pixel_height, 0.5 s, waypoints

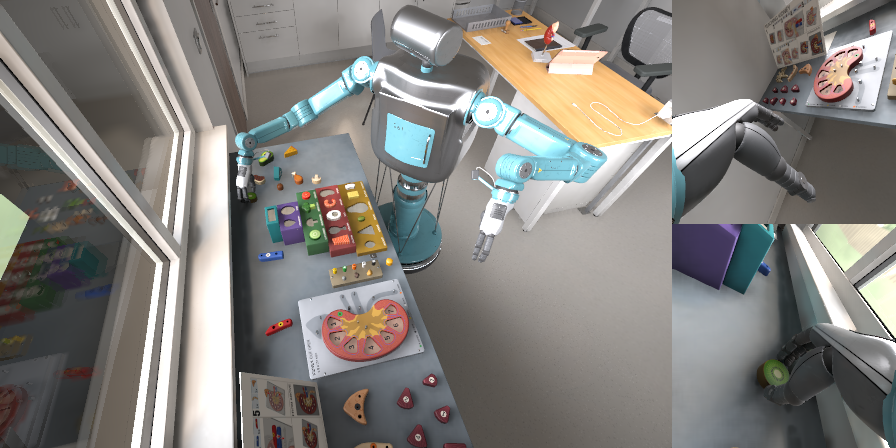R -401 1003 941, 0 100 0, -30 0 -95, 44, tips 15 17 124, 24 76 126, 6 77 125. L 383 789 536, 0 100 0, 37 0 93, 96, tips 15 12 123, 21 -106 124, 4 -106 125. Base. Camera 1032, -3 79 61, 100 4 0

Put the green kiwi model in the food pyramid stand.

R249195022500500500480t500506499i500494499m500496500 L479240243 B500500500
